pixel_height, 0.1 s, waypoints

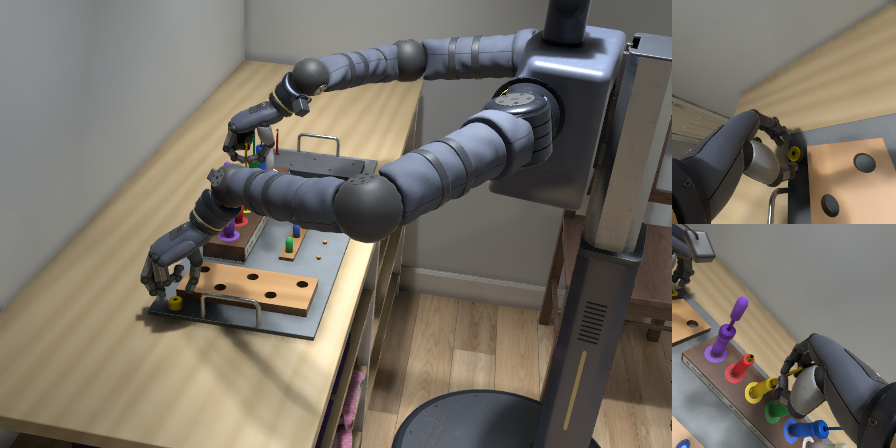R -152 702 1455, -13 99 -1, -99 -13 -8, 0, tips 18 36 106, 19 52 108, 6 44 67, -10 41 60, -22 40 54. L -242 804 1155, 2 100 -5, 97 0 23, 33, tips 15 -23 124, 24 -71 125, 6 -71 125, -10 -41 66, -21 -39 59. Base. Camera 854, 2 50 87, 100 -5 0

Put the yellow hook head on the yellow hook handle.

R242163152500500500501t500497500i500503500m500500501r500500500l500500500 L175295032500500500493t500496500i500505500m500505500r500500500l500500500 B500500500
